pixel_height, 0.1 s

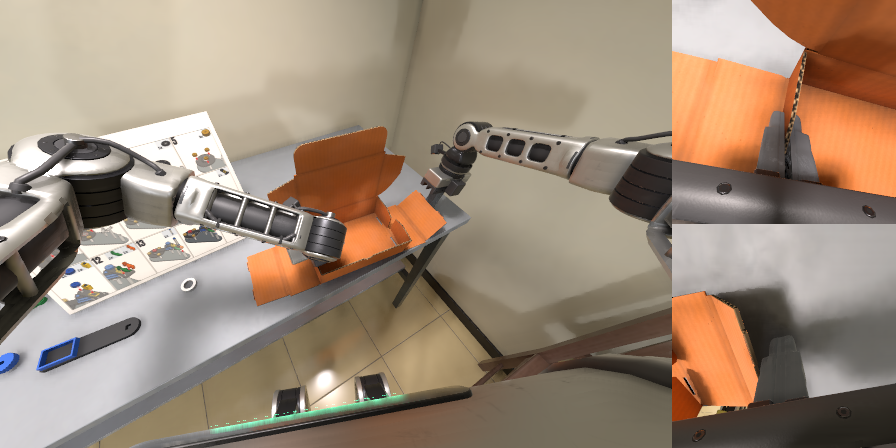R 262 470 435, -18 98 -9, 89 20 41, 0. L -67 465 299, -24 84 48, 90 0 44, 2. Base. Head -8 52. Camera 493, 0 78 62, 100 0 0

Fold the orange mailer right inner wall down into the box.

R419207031500500502500 L308247018499501500498 B500500500
